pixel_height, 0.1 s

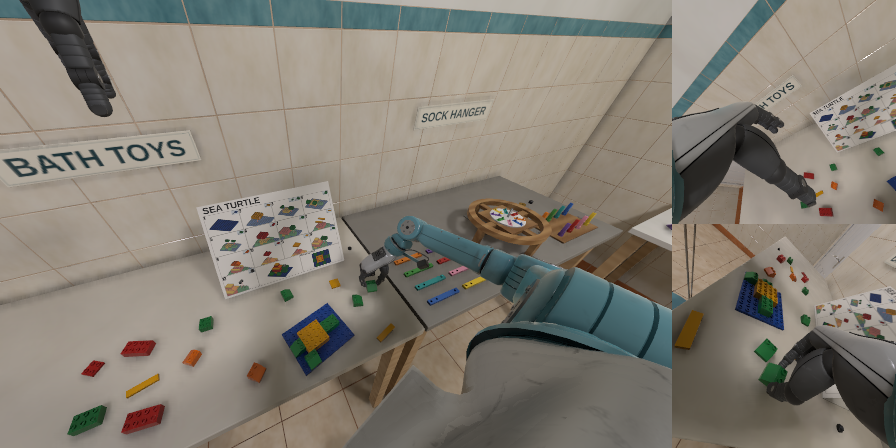R 112 586 446, 0 100 1, -99 0 -16, 15, tips 15 26 124, 16 67 125, 7 44 65. L -246 36 266, 0 100 0, 63 0 -77, 96, tips 15 12 123, 21 -106 124, 4 -106 125. Base. Camera 635, 0 62 79, 100 0 0

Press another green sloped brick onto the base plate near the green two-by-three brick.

R362290071499484500486t501513496i502486496m500500499 L097093598
